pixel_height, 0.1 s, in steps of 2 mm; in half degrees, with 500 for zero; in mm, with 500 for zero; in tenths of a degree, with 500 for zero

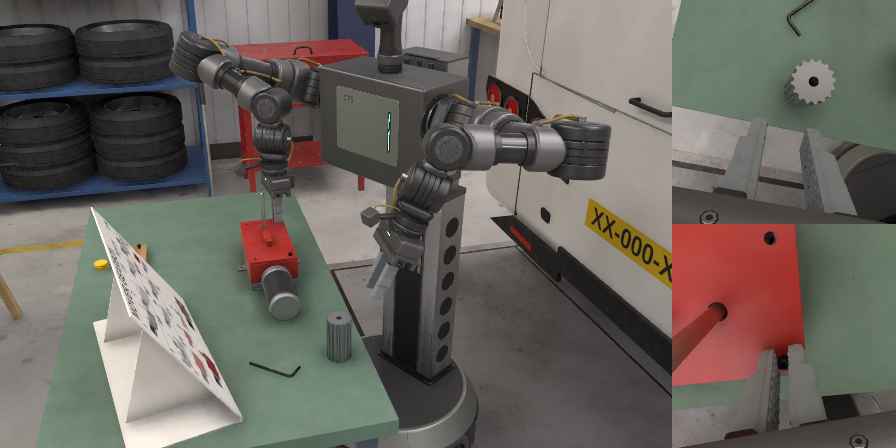R -155 706 1465, 0 100 0, -35 0 94, 9. L 67 627 999, -41 91 -10, -24 0 97, 27. Base. Camera 1633, 0 45 90, 100 1 0

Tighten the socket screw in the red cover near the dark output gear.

R276215464500488500515 L374286503 B500500500
